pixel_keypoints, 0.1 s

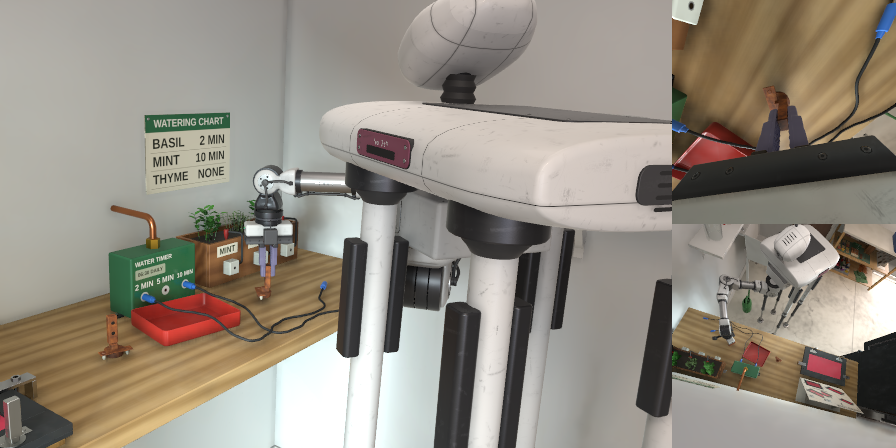R -166 114 1536, -4 97 23, 97 -2 25, 12. Base. Camera 554, 5 -97 -23

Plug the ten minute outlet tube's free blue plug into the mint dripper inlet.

R427505497423577498431576496 B500500500
